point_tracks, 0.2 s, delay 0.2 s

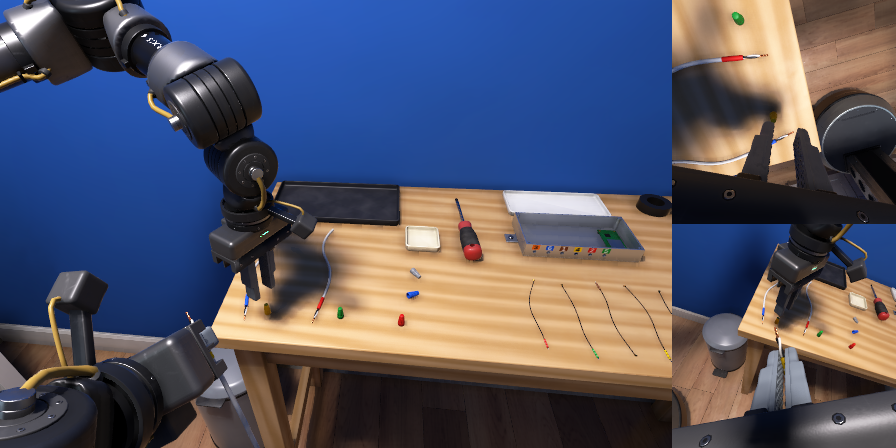R -137 120 410, 12 -5 99, 86 -49 -13, 5. L -115 94 620, 2 83 56, -58 46 -67, 22. Camera 526, -4 -79 -61
0: (122.7, 399.1, 0.291)
1: (189.1, 347.7, 0.411)
2: (209.1, 336.7, 0.408)
10: (249.1, 218.9, 0.553)
11: (249.7, 292.3, 0.606)
12: (269.2, 276.8, 0.634)

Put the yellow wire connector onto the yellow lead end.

0: (122.9, 397.5, 0.291)
1: (189.4, 341.1, 0.411)
2: (208.3, 341.6, 0.409)
10: (246.8, 222.9, 0.559)
11: (250.2, 291.9, 0.620)
12: (269.6, 275.7, 0.645)
